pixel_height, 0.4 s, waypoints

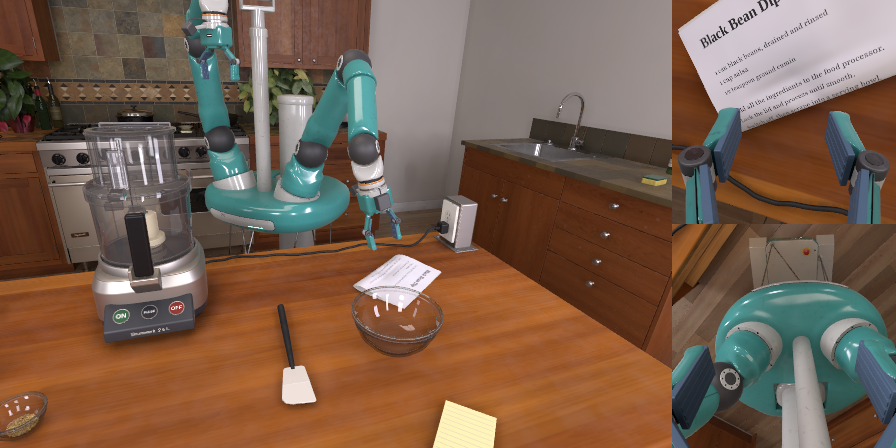R -322 41 1152, 0 100 0, -90 0 44, 96. L 133 397 897, 28 96 -2, -88 24 -41, 61. Camera 493, 1 37 93, 100 -3 0

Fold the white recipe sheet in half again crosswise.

L385244083495449528518
